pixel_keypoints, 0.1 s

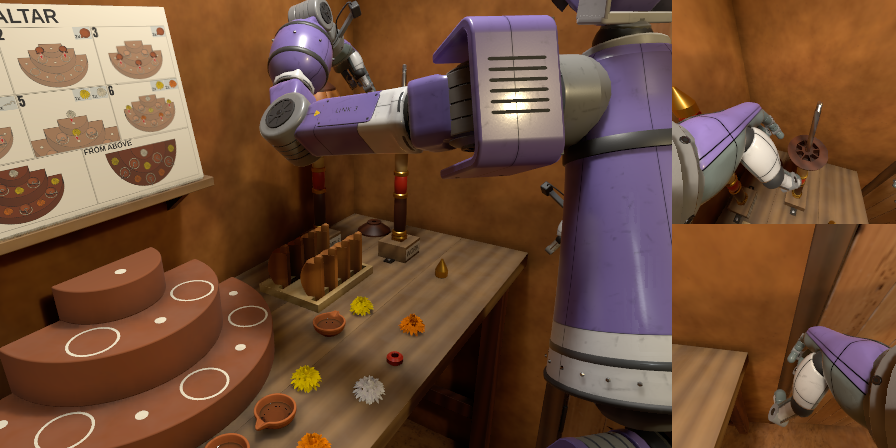R 518 59 1158, -25 74 63, 77 -25 59, 30, tips 16 16 107, 16 78 108, 6 43 74, -10 40 66. L 81 -299 1114, 58 77 28, -6 38 -92, 42, tips 15 -9 124, 15 -88 126, 6 -44 75, -10 -41 66. Base. Camera 562, -2 -93 -37

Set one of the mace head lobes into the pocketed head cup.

R747478500712541498724531502t499501500i500500500m500500500r500500500 L489234453525305469522301456t500487500i500511500m500500500r500500500 B500500500
